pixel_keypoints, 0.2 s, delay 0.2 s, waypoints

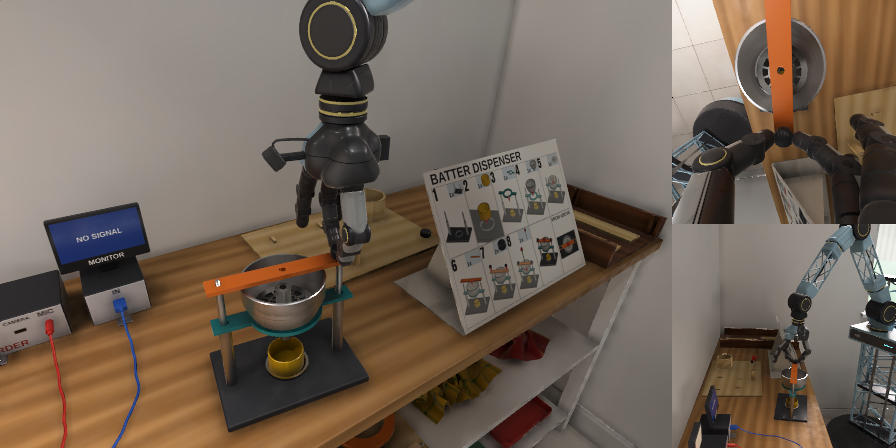R 5 26 583, -2 88 47, -33 -45 83, 21, tips 0 -24 175, 30 94 176, 0 20 178, -30 97 176. Camera 520, 2 -88 -47

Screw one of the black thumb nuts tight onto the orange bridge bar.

R506409501500533512508521490t500513496i500500499m500481493r500500500
